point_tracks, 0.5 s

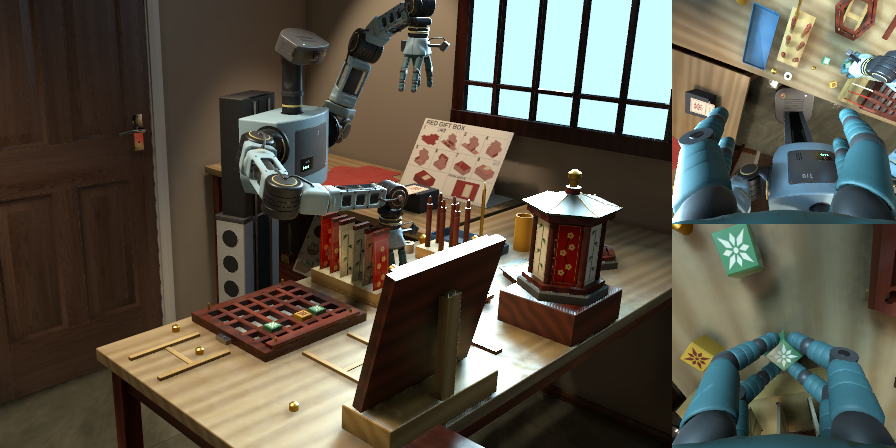R 141 133 1987, -1 95 31, 53 27 -81, 7, tips 19 -12 130, 19 12 130, -19 11 130, -19 -12 130. L 229 -400 2125, -2 95 31, -44 27 -86, 112, tips 19 66 131, 19 -66 131, -19 -66 131, -19 66 131. Base. Camera 765, 2 -95 -30
0: (388.9, 230.3, 1.950)
1: (384.4, 271.1, 1.998)
2: (390.3, 274.3, 1.976)
3: (0.019, -0.012, 0.130)
4: (0.019, 0.012, 0.130)
5: (-0.019, 0.011, 0.130)
6: (-0.019, -0.012, 0.130)
10: (417.0, 41.0, 2.089)
11: (406.6, 86.4, 2.069)
12: (422.7, 81.5, 2.182)
13: (0.019, 0.066, 0.131)
14: (0.019, -0.066, 0.131)
15: (-0.019, -0.066, 0.131)
16: (-0.019, 0.066, 0.131)
base: (0.000, 0.000, 0.000)

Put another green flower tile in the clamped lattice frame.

0: (390.0, 184.0, 1.911)
1: (386.1, 227.2, 1.955)
2: (390.5, 229.2, 1.939)
3: (0.019, -0.006, 0.128)
4: (0.019, 0.002, 0.126)
5: (-0.019, 0.001, 0.126)
6: (-0.019, -0.002, 0.127)
10: (416.9, 40.9, 2.089)
11: (406.5, 86.3, 2.069)
12: (422.7, 81.5, 2.182)
